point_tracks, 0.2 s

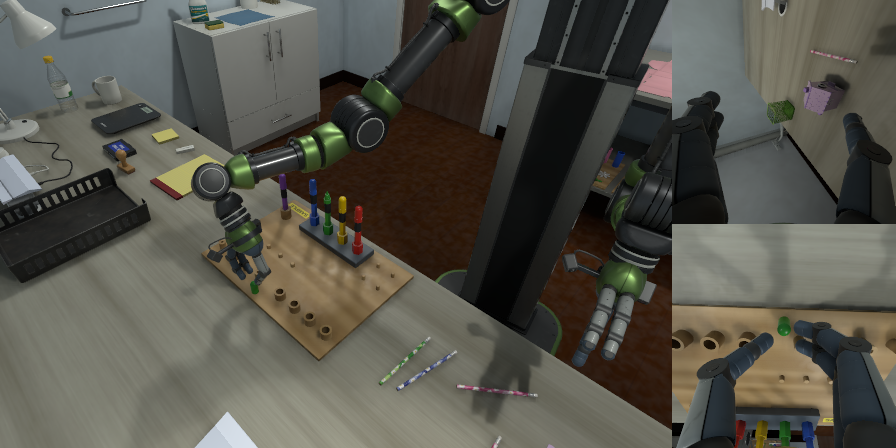R -190 115 958, 1 76 65, -80 -39 47, 22, tips 0 -20 145, 12 19 146, -12 20 147. L 370 186 621, -51 84 -19, 31 39 87, 126, tips 0 75 145, 12 -74 147, -12 -74 147. Base. Camera 775, -1 -76 -65
0: (242.3, 234.4, 0.880)
1: (257.2, 278.2, 0.948)
2: (244.1, 269.9, 0.968)
3: (0.000, -0.020, 0.145)
4: (0.012, 0.019, 0.146)
5: (-0.012, 0.020, 0.147)
10: (620.1, 279.5, 0.643)
11: (579.1, 356.2, 0.684)
12: (599.5, 343.3, 0.557)
13: (0.000, 0.075, 0.145)
14: (0.012, -0.074, 0.147)
15: (-0.012, -0.074, 0.147)
base: (0.000, 0.000, 0.000)

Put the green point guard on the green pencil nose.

0: (244.6, 240.0, 0.888)
1: (259.1, 282.9, 0.956)
2: (246.1, 274.6, 0.976)
4: (0.012, 0.019, 0.147)
10: (620.0, 279.7, 0.643)
11: (579.0, 356.4, 0.684)
12: (599.4, 343.5, 0.558)
